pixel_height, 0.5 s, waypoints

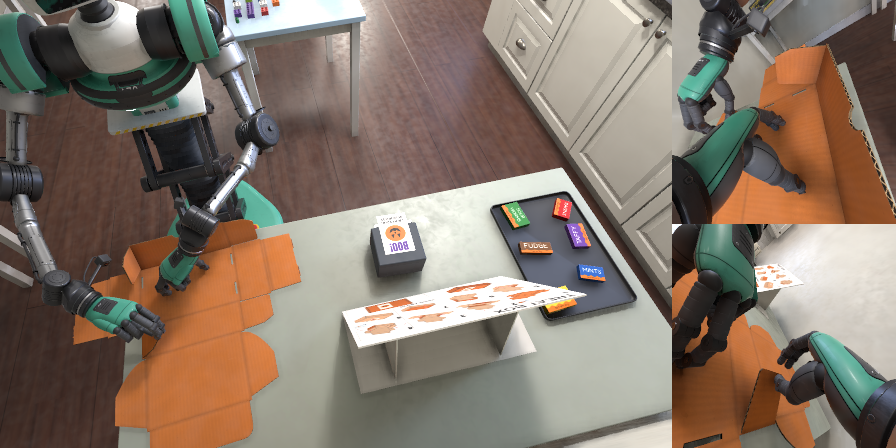R -453 865 238, 45 82 -35, 85 -52 -13, 17, tips 16 36 121, 23 68 124, 6 68 123, -10 40 59, -21 40 53. L -424 911 392, -1 100 -2, 81 2 59, 93, tips 15 7 124, 24 -101 125, 6 -101 125, -10 -40 66, -21 -39 59. Base. Camera 927, -3 86 52, 100 4 0

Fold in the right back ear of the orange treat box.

R165333035497500501509t499488504i501499501m500498502r500500507l500498506 L187278004503500498503t501500500i500500500m500491500r500500499l500500500 B500500500
